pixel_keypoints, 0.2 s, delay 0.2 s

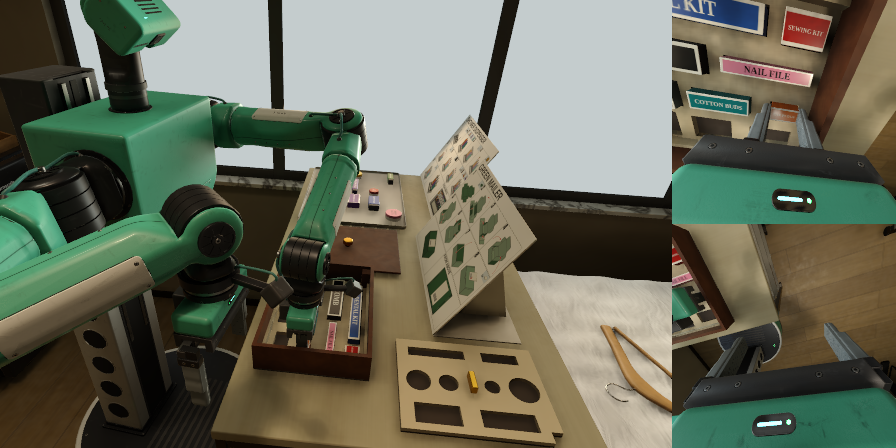R -154 180 550, -4 87 50, -19 48 -86, 110. L -64 243 818, -4 87 49, -10 49 -87, 36. Base. Camera 1469, 4 -87 -49

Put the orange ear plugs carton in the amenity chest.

R375593501404648500363759500 L468611503466695506470667499 B500500500
